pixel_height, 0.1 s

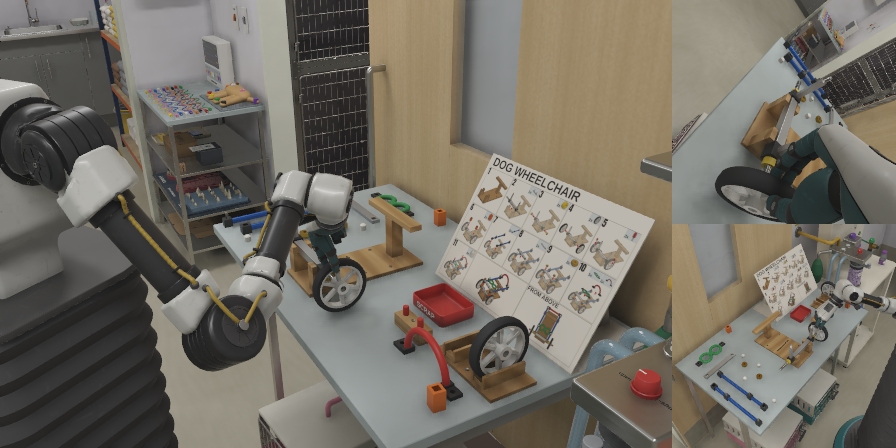R -39 612 1139, 22 97 12, -39 -2 92, 15, tips 15 30 125, 24 59 126, 6 61 125, -10 43 56, -22 42 51. Base. Camera 734, -2 42 91, 100 5 0

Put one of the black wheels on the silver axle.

R324260120505500489486t503520494i498487495m499493497r500500500l500500500 B500500500
